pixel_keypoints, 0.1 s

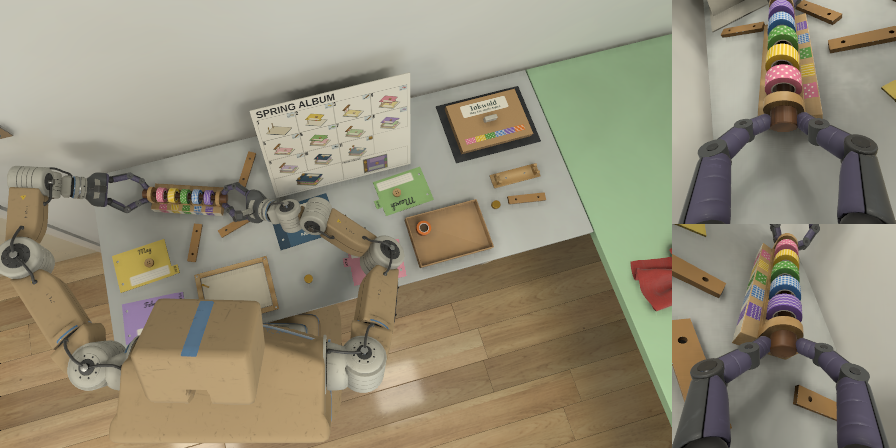R -314 -72 1260, -84 -22 50, 4 -94 -34, 21, tips 0 -20 145, 0 18 145. L -551 -87 1263, 79 6 61, -5 100 -2, 21, tips 0 19 145, 0 -19 145. Base. Camera 1264, 1 -24 -97

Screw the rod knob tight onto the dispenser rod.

R421467497390467497390454504t500514495i500480492 L261454499308461501308447497t500489496i500518493 B500500500
